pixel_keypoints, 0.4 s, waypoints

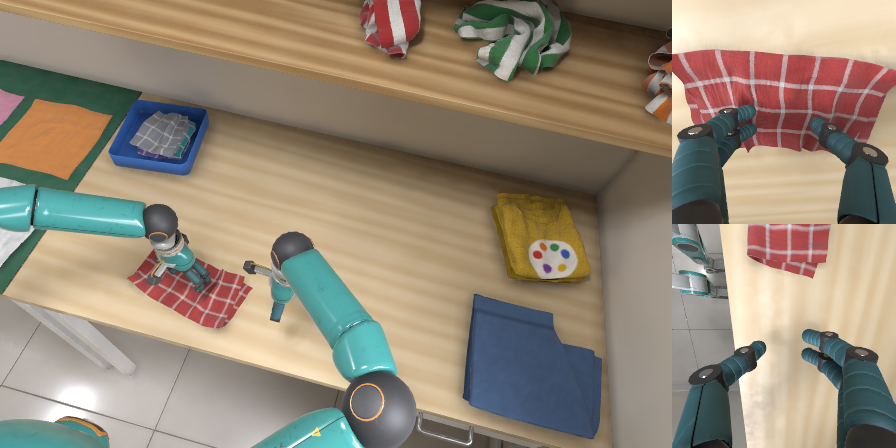R -117 158 990, -19 47 86, 20 -84 50, 39, tips 0 -29 146, 12 28 147, -12 27 146. L -352 123 1098, -5 54 84, -89 -40 21, 60, tips 0 38 146, 12 -38 147, -12 -39 147. Base. Camera 1842, 6 -53 -84

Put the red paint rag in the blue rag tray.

R450579500441628502448593499t500500500i500500500m500500500 L337544503337571502363590503t500497500i500504500m500503500
